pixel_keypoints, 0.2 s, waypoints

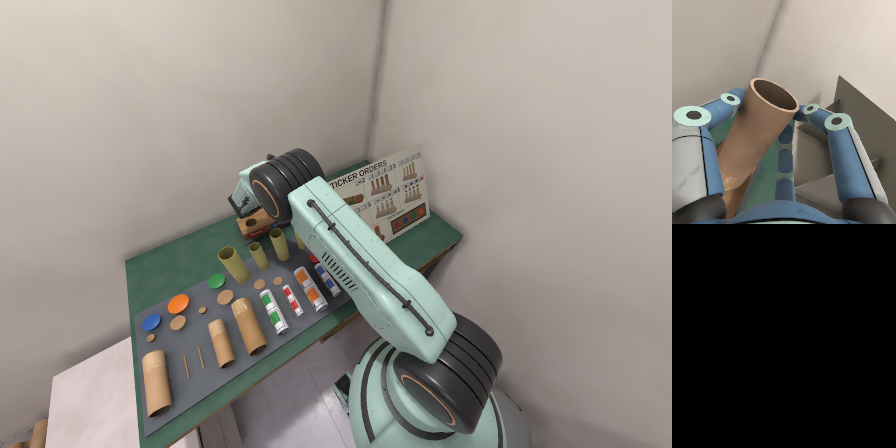R -92 -189 792, 73 -51 46, 68 59 -43, 43, tips 0 -55 148, 13 10 147, -13 10 147. Base. Camera 700, 0 -63 -77

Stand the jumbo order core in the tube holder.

R448439523471412514480421521t500514499i501493498m501492498 B500500500
